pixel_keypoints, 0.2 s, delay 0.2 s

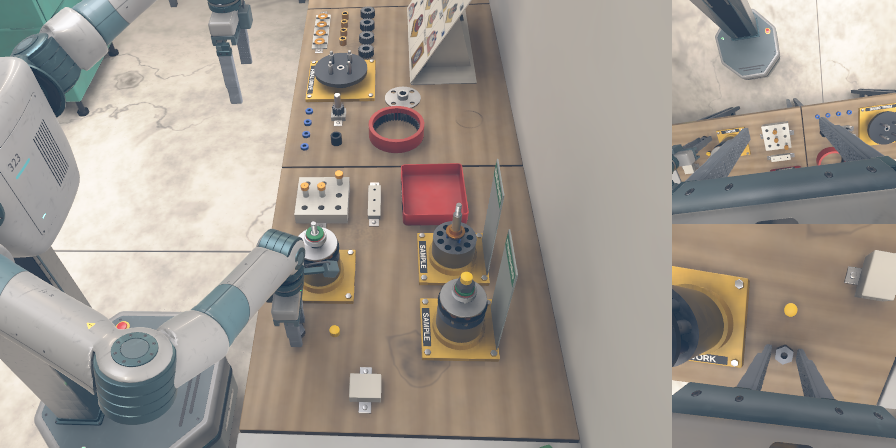R -80 218 1251, 6 65 76, -5 76 -65, 46. L -201 -311 1287, 6 65 76, 5 -76 65, 128. Base. Camera 1094, -6 -65 -76

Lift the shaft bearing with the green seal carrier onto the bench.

R451589474460614481456668471 L394205500410250500399313500 B500500500
